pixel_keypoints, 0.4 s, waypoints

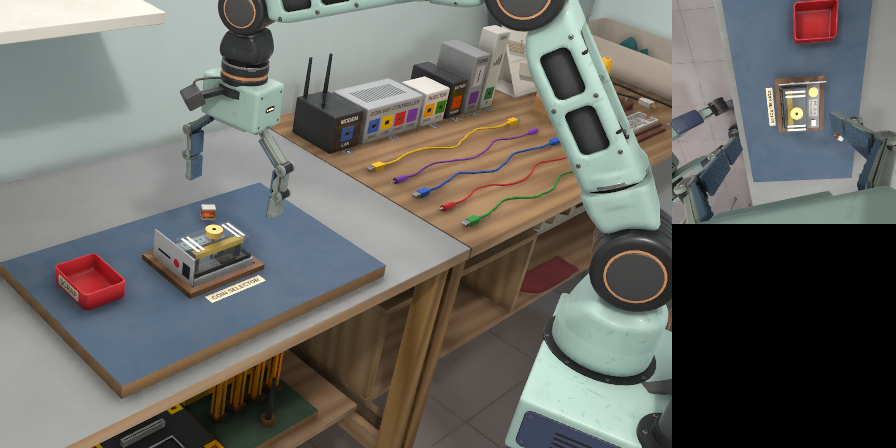R -149 -41 1201, -15 85 50, -83 -38 41, 138. Camera 757, 15 -85 -50

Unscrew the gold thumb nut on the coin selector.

R403343499438487501354425500
